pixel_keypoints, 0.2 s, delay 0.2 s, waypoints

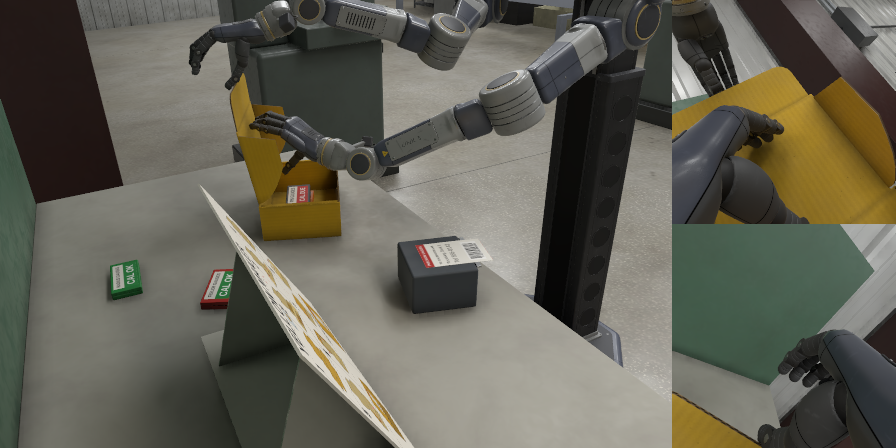R -250 -303 1165, -45 82 37, -89 -36 -28, 55, tips 15 13 124, 21 83 126, 4 83 125, -13 84 121, -28 86 109. L -138 -172 1262, -74 26 62, 46 87 19, 96, tips 15 12 123, 22 -106 124, 4 -106 125, -13 -106 122, -28 -104 102. Base. Camera 1380, -6 -89 -46

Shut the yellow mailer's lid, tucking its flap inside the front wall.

R420216515415310515378285514t500494501i500500500m500500500r500500500 L475353501449415500425349501t500500500i500500500m500500500r500501500l500500500 B500500500
